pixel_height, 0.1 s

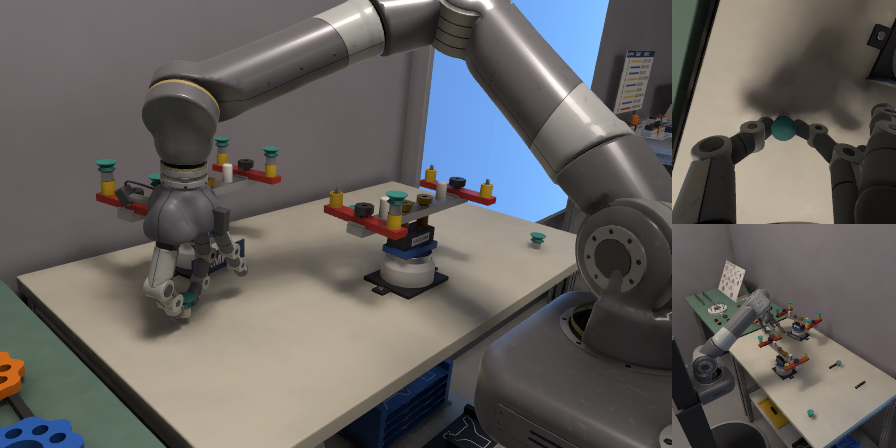R -195 384 714, -5 100 8, 34 -6 94, 20, tips 0 -24 175, 30 111 168, 0 19 178, -30 110 169. Base. Camera 428, 2 34 94, 100 -6 0

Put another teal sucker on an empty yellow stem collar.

R184273081500500500485t500513495i500495503m500478490r500499501 B500500500
